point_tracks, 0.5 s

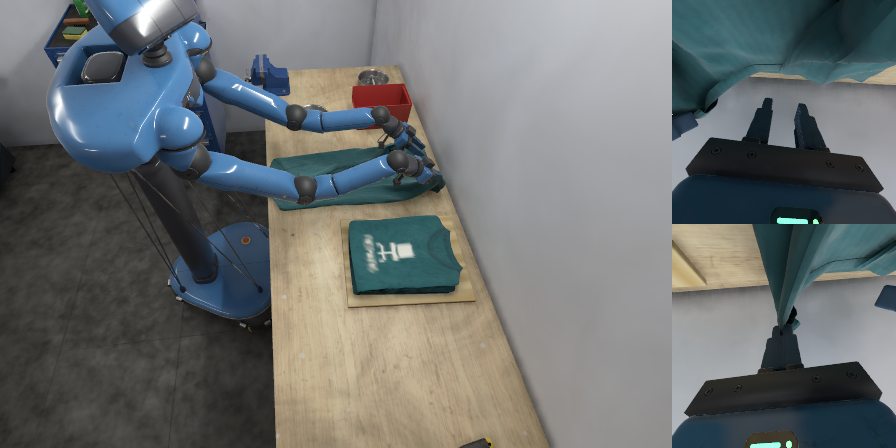R 366 -175 1363, 75 11 65, -35 -77 54, 2. L 334 -290 1484, 77 48 42, 18 -80 58, 33. Base. Camera 1991, 3 -58 -81
0: (416.1, 167.7, 1.285)
1: (437.8, 176.9, 1.357)
2: (434.7, 172.6, 1.369)
10: (398.5, 131.6, 1.434)
11: (420.1, 144.8, 1.500)
12: (419.4, 154.0, 1.469)
base: (0.000, 0.000, 0.000)

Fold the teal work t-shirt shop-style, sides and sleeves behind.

0: (416.0, 167.6, 1.284)
1: (437.5, 176.6, 1.357)
2: (434.8, 172.7, 1.368)
10: (384.2, 119.5, 1.383)
11: (405.2, 134.4, 1.457)
12: (403.0, 144.6, 1.431)
